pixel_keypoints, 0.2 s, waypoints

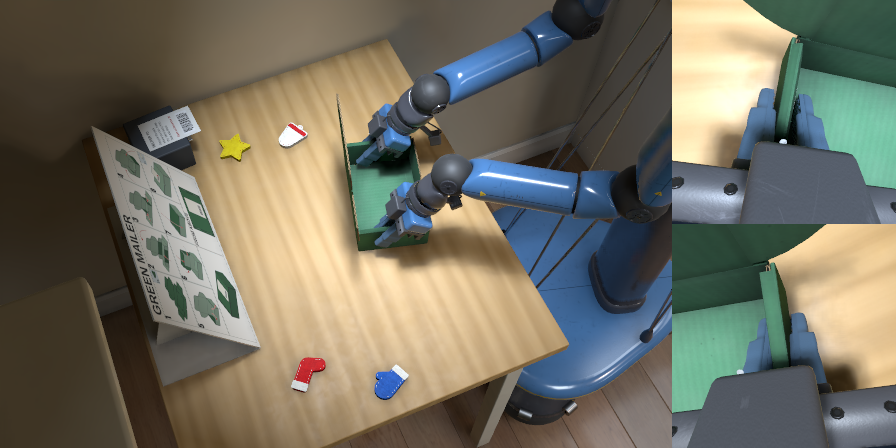R 59 -144 1758, -56 48 68, -13 -85 50, 14. L 92 23 1637, -52 49 70, -14 -85 50, 18. Base. Camera 1468, -3 -51 -86

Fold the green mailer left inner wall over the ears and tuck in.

R562354505528409505526394503 L580476506541512502543531505 B500500500
